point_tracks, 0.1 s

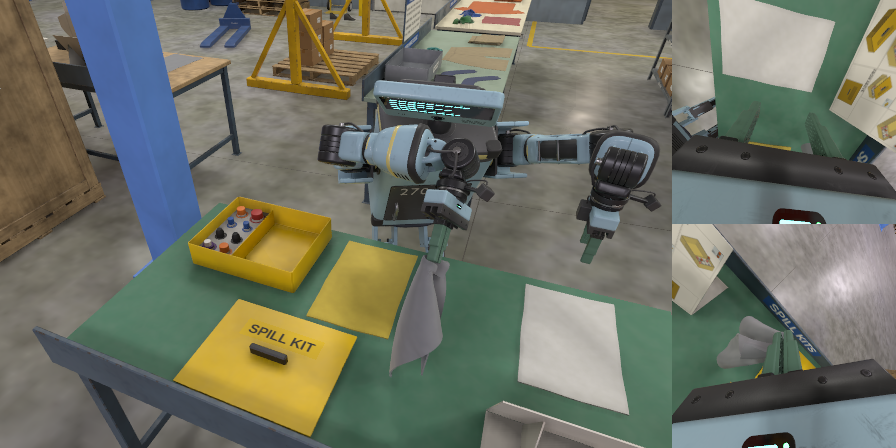R 197 64 874, -29 95 -15, -66 -31 -69, 2. L 566 54 994, 1 80 60, -40 55 -73, 64. Base. Camera 996, -1 -81 -59
0: (449.0, 198.4, 0.892)
1: (436.7, 256.5, 0.882)
2: (431.1, 253.6, 0.867)
10: (604.8, 203.0, 0.922)
11: (586.0, 258.3, 0.963)
12: (585.2, 236.4, 1.025)
base: (0.000, 0.000, 0.000)

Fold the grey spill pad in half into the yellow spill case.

0: (449.1, 198.3, 0.892)
1: (436.6, 256.3, 0.882)
2: (431.3, 253.6, 0.867)
10: (604.8, 203.0, 0.922)
11: (586.0, 258.2, 0.964)
12: (585.2, 236.5, 1.025)
